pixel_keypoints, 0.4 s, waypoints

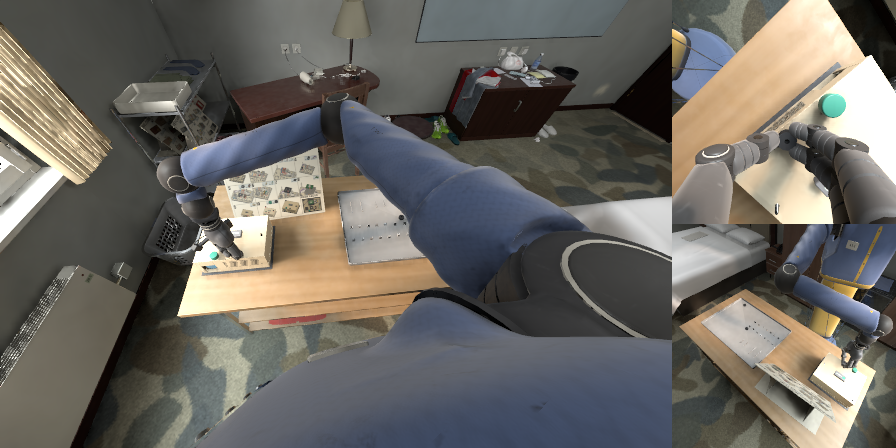R -379 108 825, -1 60 80, -79 -49 37, 11, tips 0 -17 176, 15 15 178, -15 18 178. Base. Head -26 53. Camera 1645, 0 -60 -80

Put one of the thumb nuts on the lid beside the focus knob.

R384515502401546499393538504t500496501i500503500m500503500 B500500500 E501500
